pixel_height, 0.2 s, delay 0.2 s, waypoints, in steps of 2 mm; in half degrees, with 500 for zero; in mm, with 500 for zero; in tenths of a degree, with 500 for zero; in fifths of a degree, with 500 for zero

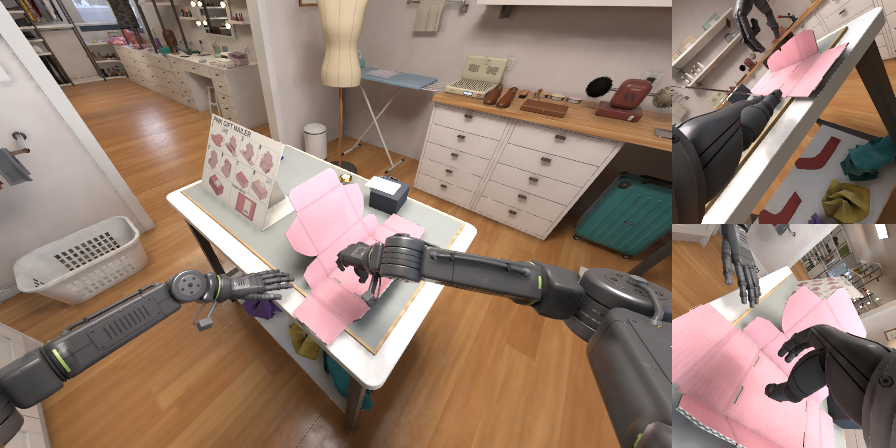R 41 490 355, 5 98 21, -74 -10 67, 41, tips 13 13 105, 20 66 106, 5 66 105, -8 34 56, -18 33 50. L -188 594 338, 24 96 11, -87 26 -42, 25, tips 46 -87 62, 23 -120 82, 4 -129 85, -15 -121 82, -34 -104 70. Base. Head 0 43. Camera 1401, 0 68 73, 100 0 0

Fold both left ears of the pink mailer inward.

R376250451490511516499t500500500i500500500m500500501r500500500l500500501 L265300404500501500501t500500500i500501500m500500500r500499499l500500501 B500499500
